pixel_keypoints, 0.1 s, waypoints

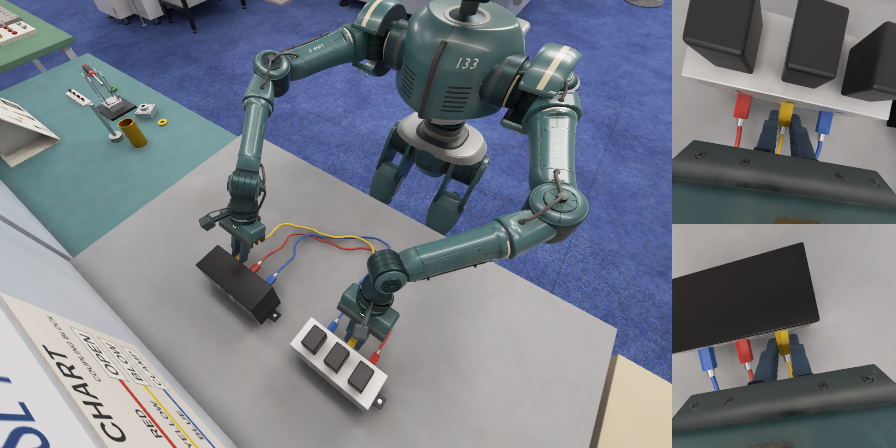R -247 80 775, -24 78 57, -79 -50 35, 17. L 40 248 651, -24 79 57, -79 -49 36, 17. Base. Camera 735, -3 -56 -83

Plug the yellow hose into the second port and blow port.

R407488501413554496397534506 L535616501508656507530682495 B500500500
